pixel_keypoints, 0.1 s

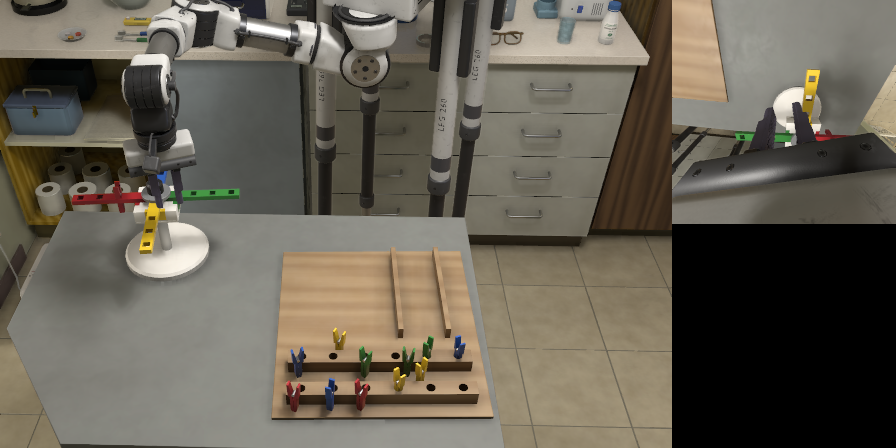R -296 -46 1282, 1 76 65, -94 22 -24, 24. Base. Camera 1030, 0 -76 -64

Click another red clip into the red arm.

R346405483368484485343493483 B500500500
